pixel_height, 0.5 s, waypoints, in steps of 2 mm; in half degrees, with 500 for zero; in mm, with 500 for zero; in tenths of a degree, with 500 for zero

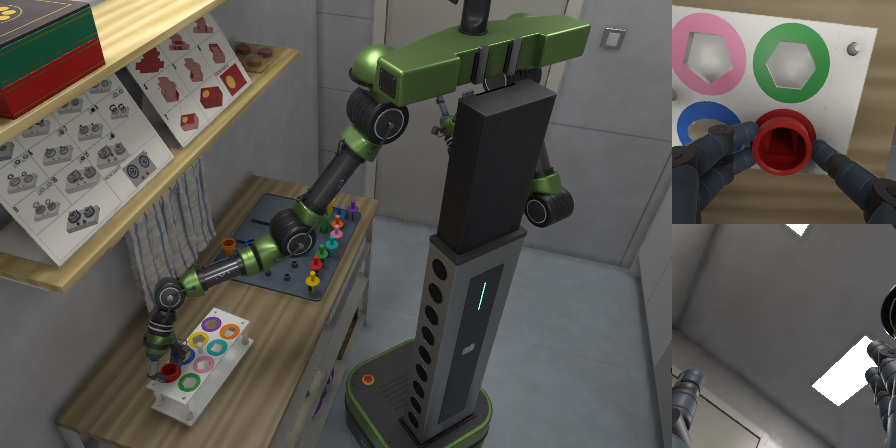R 376 770 1622, -9 -98 17, 49 -19 -85, 126, tips 0 -75 146, 12 74 147, -12 74 147. L -434 1231 895, 1 100 1, -42 1 -91, 39, tips 0 29 146, 12 -28 147, -12 -28 146. Base. Camera 2122, 1 63 78, 100 -1 0

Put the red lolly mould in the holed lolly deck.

R451090676500500500500t500500500i500500500m500500500 L168369443500500501485t500497499i500502500m500502500 B500500500
